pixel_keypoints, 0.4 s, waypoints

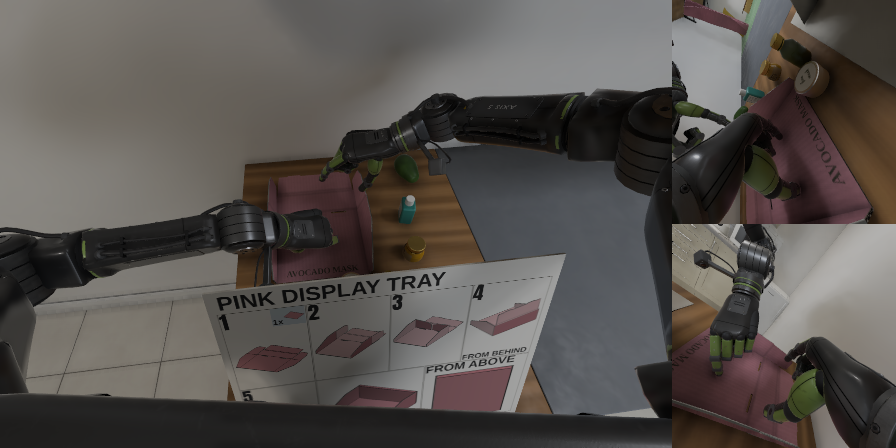R 17 -89 627, -38 52 76, -93 -18 -33, 51, tips 17 3 124, 15 93 126, 6 44 74, -10 40 66, -22 39 60. L -49 45 647, -6 20 98, -98 16 -10, 49, tips 10 -3 124, 12 -90 125, 6 -43 74, -10 -41 65, -21 -40 59. Base. Head 2 56. Camera 575, 0 -56 -83

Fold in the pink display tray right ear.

R543356521531424522501400537t499498500i500500500m500500500r500500500l500500500 L474519522458538517492530518t505502500i503497500m500500500r500500499l500500500 B500500500
